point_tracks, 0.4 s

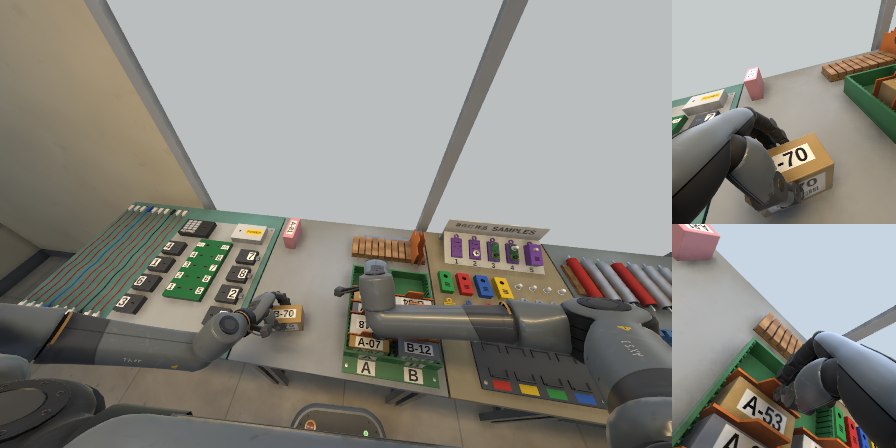R 112 185 695, 13 65 75, 15 -76 63, 0, tips 16 41 123, 24 54 125, 6 54 124, -14 42 56. L -158 272 672, 40 62 68, 4 73 -68, 49, tips 17 -14 124, 26 -79 125, 6 -80 125, -13 -41 63. Base. Camera 743, 0 -69 -73
0: (370.8, 262.8, 0.605)
1: (370.9, 285.8, 0.689)
2: (371.2, 279.8, 0.701)
3: (0.016, 0.041, 0.123)
4: (0.024, 0.054, 0.125)
5: (0.006, 0.054, 0.124)
6: (-0.014, 0.042, 0.056)
10: (256.8, 298.2, 0.591)
11: (280.8, 325.6, 0.649)
12: (283.5, 302.6, 0.696)
13: (0.017, -0.014, 0.124)
14: (0.026, -0.079, 0.125)
15: (0.006, -0.080, 0.125)
16: (-0.013, -0.041, 0.063)
base: (0.000, 0.000, 0.000)

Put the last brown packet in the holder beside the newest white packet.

0: (370.6, 263.4, 0.607)
1: (370.8, 286.2, 0.691)
2: (371.1, 280.2, 0.704)
3: (0.016, 0.039, 0.123)
4: (0.024, 0.055, 0.125)
5: (0.006, 0.056, 0.124)
6: (-0.013, 0.042, 0.057)
10: (256.9, 298.5, 0.592)
11: (281.3, 323.3, 0.655)
12: (283.4, 305.3, 0.692)
13: (0.018, -0.028, 0.123)
14: (0.026, -0.074, 0.124)
15: (0.006, -0.073, 0.124)
16: (-0.013, -0.041, 0.058)
